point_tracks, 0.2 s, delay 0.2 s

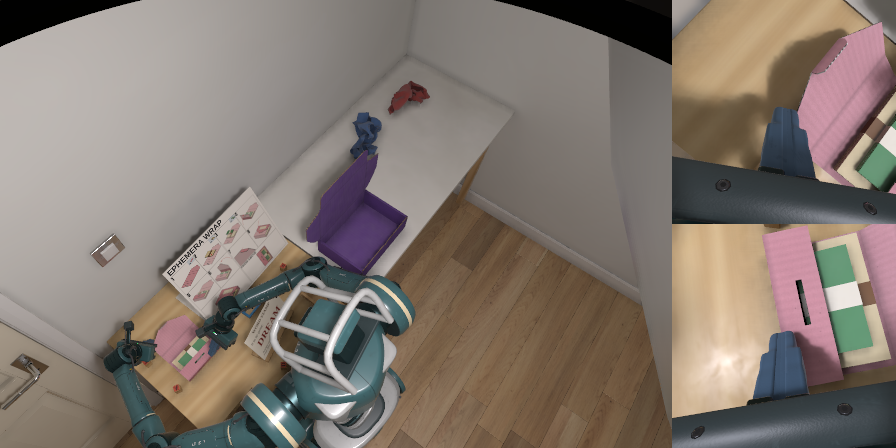R -416 430 1609, -38 79 48, -79 -55 27, 0. L -624 399 1602, 6 1 100, 99 15 -6, 0. Base. Camera 2461, 2 -50 -86
0: (220.7, 326.2, 1.551)
1: (213.5, 352.5, 1.606)
2: (209.2, 348.8, 1.612)
10: (131.7, 351.1, 1.482)
11: (151.8, 342.4, 1.601)
12: (146.1, 341.4, 1.602)
base: (0.000, 0.000, 0.000)

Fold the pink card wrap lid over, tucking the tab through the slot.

0: (221.1, 327.3, 1.562)
1: (214.4, 353.1, 1.619)
2: (210.2, 349.4, 1.625)
10: (137.3, 355.3, 1.486)
11: (157.5, 346.5, 1.605)
12: (151.6, 345.5, 1.606)
